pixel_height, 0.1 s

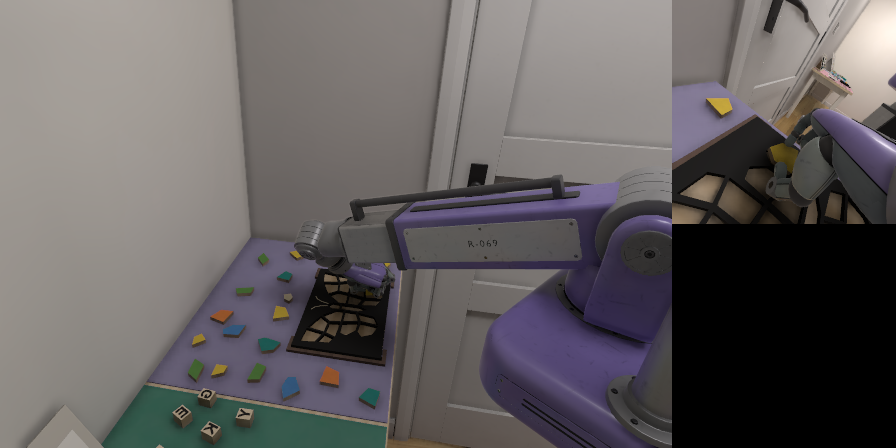R 102 633 844, 14 97 21, 99 -15 1, 9, tips 17 27 104, 18 69 105, 7 32 70, -8 29 65, -16 31 56. Base. Camera 650, 1 47 88, 100 -2 0

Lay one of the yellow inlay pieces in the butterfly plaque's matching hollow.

R371291015495500506491t500505498i500494497m500500501r500500499l500500501 B500500500
